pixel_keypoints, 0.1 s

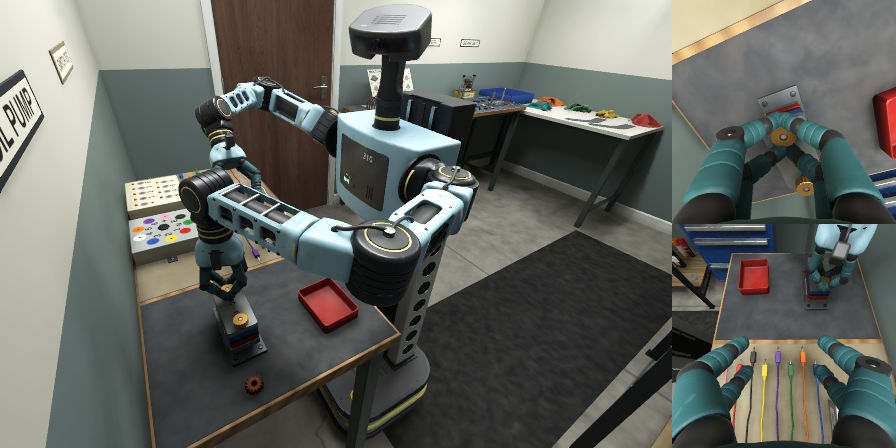R -240 -69 768, 31 95 -5, -85 25 -46, 71, tips 19 -44 130, 19 43 131, -19 43 131, -19 -44 131. L -221 132 631, -5 84 55, 98 -6 18, 0, tips 19 0 128, 19 -7 130, -19 -2 128, -19 5 131. Base. Camera 546, 5 -84 -54

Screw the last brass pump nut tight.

R389390500420453498387463502t500500500i500500500m500500500r500500500 L382524500397598492386592508t499490495i500522487m500516491r500477486 B500500500
